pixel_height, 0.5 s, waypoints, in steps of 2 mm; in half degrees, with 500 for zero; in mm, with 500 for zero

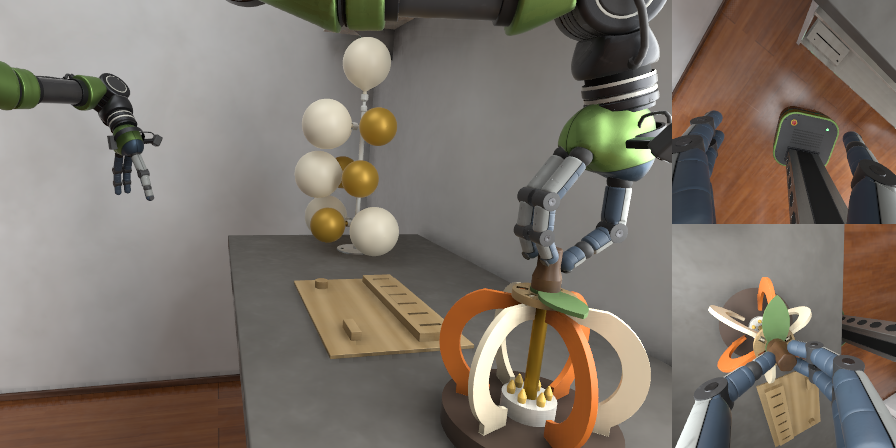R 219 99 426, -35 94 -6, -92 -35 -17, 14, tips 0 -17 144, 12 12 146, -12 16 148. L -469 152 1063, 9 99 6, 73 -2 -68, 126, tips 0 75 145, 12 -74 147, -12 -74 147. Camera 1098, 1 19 98, 100 -5 0

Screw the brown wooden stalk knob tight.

R552250499500500500522t500491501i500512501m500510499 L134190473500500500500
